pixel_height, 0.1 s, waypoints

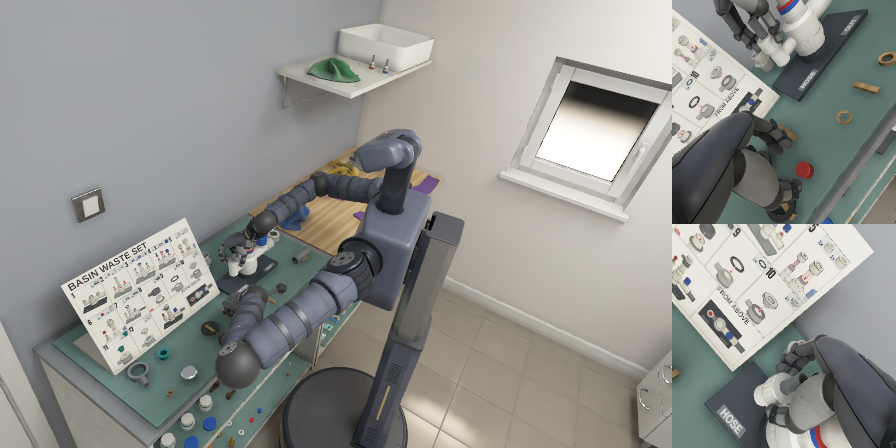R -221 999 1122, 1 100 1, -98 1 22, 40, tips 14 19 125, 24 75 126, 6 74 125, -10 42 56, -22 42 51. L -156 1057 921, 0 100 0, 61 0 -79, 39, tips 15 -20 124, 24 -74 125, 6 -74 126, -10 -40 66, -21 -39 59. Base. Camera 1131, 8 57 82, 99 -14 0

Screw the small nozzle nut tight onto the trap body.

R233260133499433500505t501497500i500502500m501503500r500499508l501498506 L240317073499502500499t500500500i501500500m500500500r500500500l500500500
